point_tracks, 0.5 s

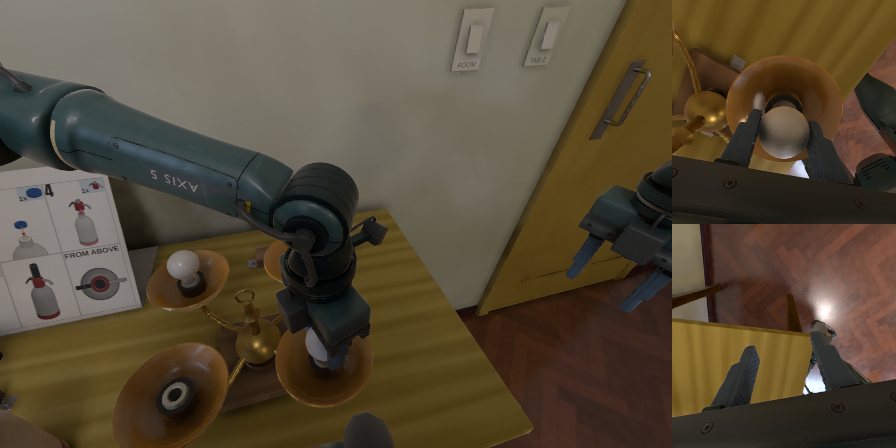R 353 80 397, 0 77 64, 57 52 -63, 54. L -15 149 380, 0 77 64, 54 54 -65, 45. Base. Camera 528, 0 -77 -63
0: (665.3, 211.7, 0.320)
1: (571.6, 266.3, 0.420)
2: (635.0, 302.7, 0.374)
10: (320.1, 278.2, 0.304)
11: (337.3, 361.7, 0.359)
12: (311.0, 321.0, 0.402)
base: (0.000, 0.000, 0.000)

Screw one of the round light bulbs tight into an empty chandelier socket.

0: (665.0, 211.6, 0.320)
1: (571.4, 266.2, 0.420)
2: (634.8, 302.6, 0.374)
10: (318.9, 278.8, 0.305)
11: (325.4, 365.0, 0.357)
12: (320.1, 319.1, 0.405)
